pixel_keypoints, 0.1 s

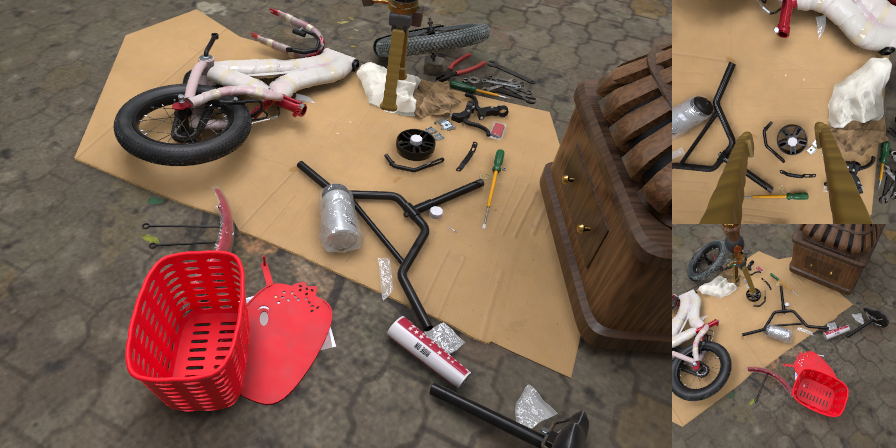R 149 -346 1445, -2 68 74, 25 -71 66, 123. Camera 1033, 1 -67 -74

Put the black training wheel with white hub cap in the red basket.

R578251513569337513577290512
